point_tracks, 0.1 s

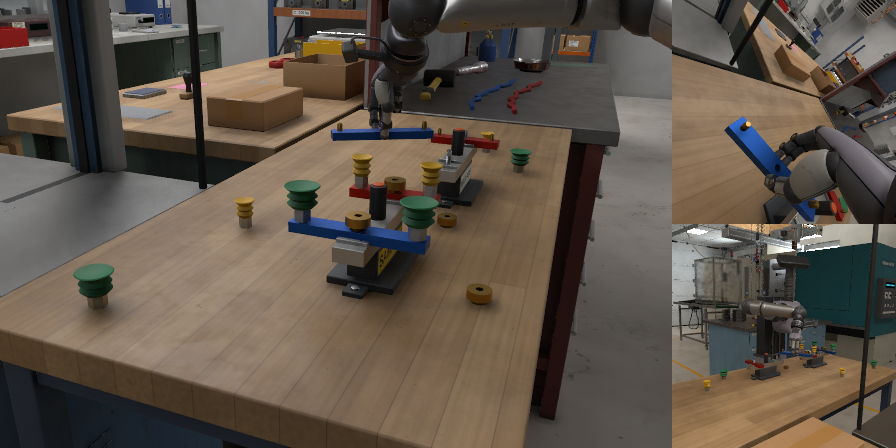R 70 -142 926, -3 93 36, -14 -36 92, 19, tips 12 25 104, 20 56 105, 5 56 104, -8 35 47. Base. Camera 1204, 2 -93 -37
0: (385.8, 46.2, 0.882)
1: (384.0, 131.5, 0.908)
2: (378.6, 125.8, 0.944)
3: (0.012, 0.025, 0.104)
4: (0.020, 0.056, 0.105)
5: (0.005, 0.056, 0.104)
6: (-0.008, 0.035, 0.047)
base: (0.000, 0.000, 0.000)

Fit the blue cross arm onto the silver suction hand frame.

0: (413.9, 44.2, 0.877)
1: (408.8, 128.9, 0.910)
2: (408.5, 125.5, 0.932)
3: (0.014, 0.044, 0.097)
4: (0.018, 0.045, 0.102)
5: (0.004, 0.046, 0.101)
